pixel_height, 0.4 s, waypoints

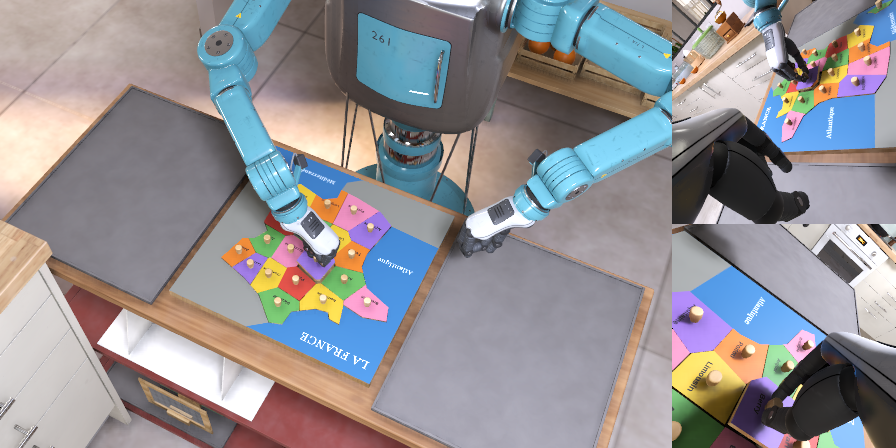R -21 1226 799, -7 99 10, 79 12 -60, 2, tips 16 34 125, 16 58 126, 6 45 63. L 270 1140 760, -1 100 -1, 97 1 25, 14, tips 15 -26 124, 15 -67 125, 6 -44 74. Base. Camera 1281, 1 81 58, 100 -1 0

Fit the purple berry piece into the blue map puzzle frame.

R316256055500501500498t501510497i502490497m500500500 L482248142501501499499t500500500i500501500m500500500 B500501500
